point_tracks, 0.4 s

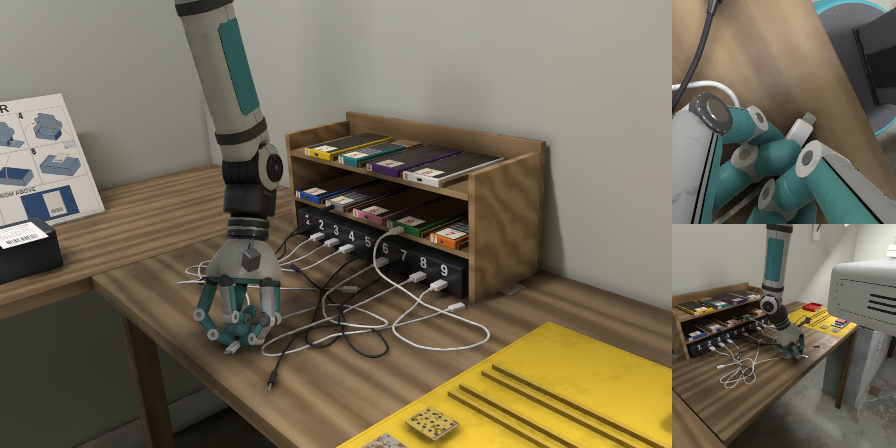R -134 170 913, -6 99 -10, -74 3 67, 12, tips 0 -12 131, -21 7 91, 9 12 130, 14 1 115, 10 -10 116. Base. Camera 459, -7 -94 -34
0: (244.8, 259.5, 0.926)
1: (245.9, 346.9, 0.903)
2: (231.3, 344.7, 0.924)
3: (0.000, -0.012, 0.131)
4: (-0.021, 0.007, 0.091)
5: (0.009, 0.012, 0.130)
6: (0.014, 0.001, 0.115)
7: (0.010, -0.010, 0.116)
base: (0.000, 0.000, 0.000)

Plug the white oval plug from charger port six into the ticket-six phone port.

0: (243.9, 252.5, 0.923)
1: (242.3, 339.7, 0.903)
2: (233.0, 338.4, 0.917)
3: (0.000, -0.009, 0.129)
4: (-0.020, 0.007, 0.094)
5: (0.005, 0.008, 0.126)
6: (0.013, -0.005, 0.110)
7: (0.012, -0.005, 0.111)
